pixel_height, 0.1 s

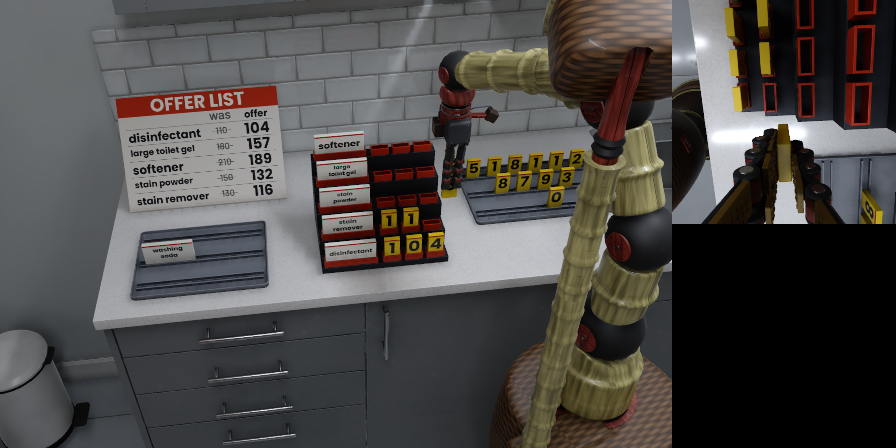R 232 950 1322, 1 100 2, -11 -2 99, 11. Base. Camera 1142, -2 63 78, 100 3 0

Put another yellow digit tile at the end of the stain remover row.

R436189174499500501489 B500500500
